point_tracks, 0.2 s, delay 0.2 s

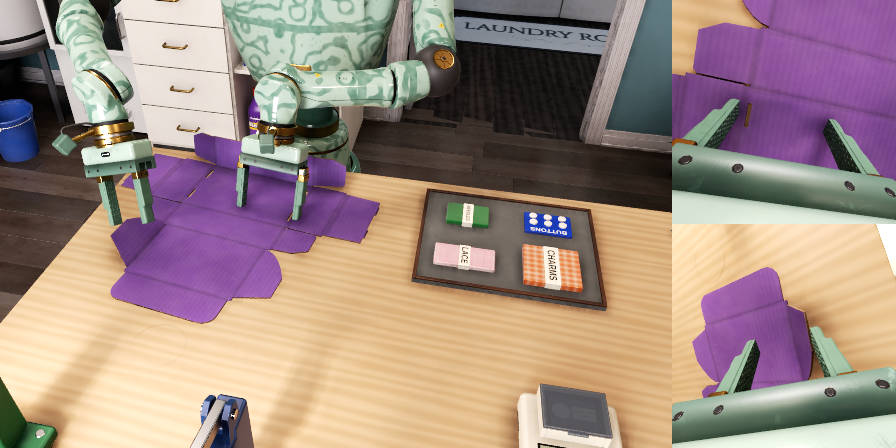R -337 -12 1028, 15 97 19, -89 5 46, 61. L -121 -33 1137, -13 94 33, -94 -22 26, 99. Base. Camera 1588, 1 -78 -63
0: (114.1, 143.0, 1.005)
1: (148.4, 214.4, 1.009)
2: (112.0, 216.9, 1.046)
10: (274.9, 140.3, 1.098)
11: (238.8, 198.0, 1.153)
12: (298.6, 212.1, 1.121)
base: (0.000, 0.000, 0.000)

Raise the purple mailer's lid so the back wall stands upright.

0: (115.6, 144.3, 1.004)
1: (151.7, 214.6, 1.007)
2: (116.4, 218.7, 1.045)
10: (275.4, 147.4, 1.105)
11: (239.7, 203.9, 1.162)
12: (299.1, 218.4, 1.130)
